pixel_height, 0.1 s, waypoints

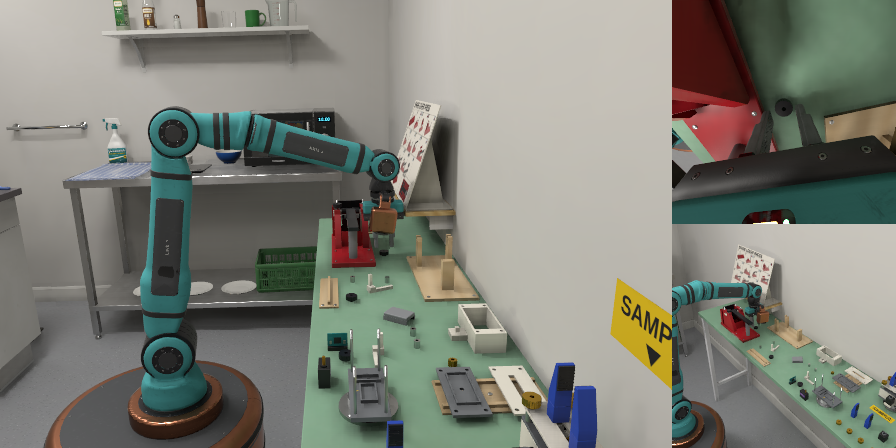R 125 451 1433, 2 100 0, 100 -2 0, 32. Camera 490, -1 26 96, 100 3 0

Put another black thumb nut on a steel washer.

R383248019500500500501
